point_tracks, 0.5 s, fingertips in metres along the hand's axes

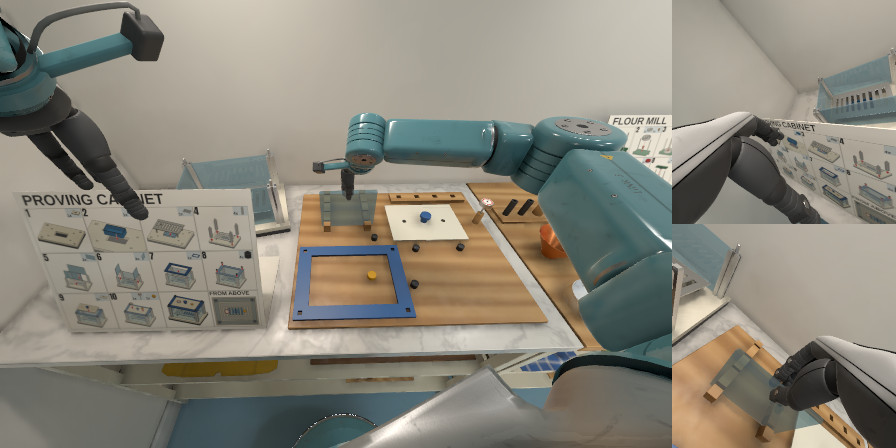R 34 -82 597, 0 70 72, -2 -72 70, 0, tips 16 40 125, 25 53 126, 7 54 125. L -270 -39 271, 0 70 72, 84 39 -38, 96, tips 15 12 123, 21 -106 124, 4 -106 125. Base. Head -22 46. Camera 510, 0 -70 -72
0: (350.0, 150.6, 0.511)
1: (348.0, 194.8, 0.590)
2: (347.5, 190.1, 0.604)
3 thumb: (0.016, 0.040, 0.125)
4 index: (0.025, 0.053, 0.126)
5 middle: (0.007, 0.054, 0.125)
10: (7.4, 74.3, 0.184)
11: (135.4, 208.6, 0.248)
12: (91.3, 175.8, 0.293)
13 thumb: (0.015, 0.012, 0.123)
14 index: (0.021, -0.106, 0.124)
15 middle: (0.004, -0.106, 0.125)
base: (0.000, 0.000, 0.000)
head: (-0.381, 0.798)

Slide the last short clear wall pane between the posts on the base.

0: (363.7, 112.9, 0.460)
1: (360.5, 166.8, 0.539)
2: (357.9, 162.6, 0.553)
3 thumb: (0.018, 0.058, 0.118)
4 index: (0.021, 0.042, 0.122)
5 middle: (0.006, 0.048, 0.121)
10: (6.7, 74.4, 0.184)
11: (135.1, 208.9, 0.248)
12: (90.9, 175.9, 0.292)
